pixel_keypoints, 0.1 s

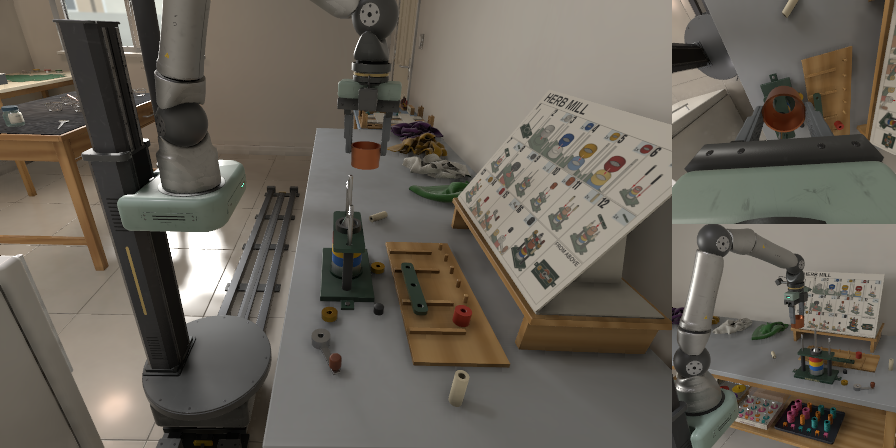R 59 -149 710, -3 88 47, 99 10 -13, 57. Base. Camera 1240, 3 -88 -47

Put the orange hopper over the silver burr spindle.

R527271422505375428542380429
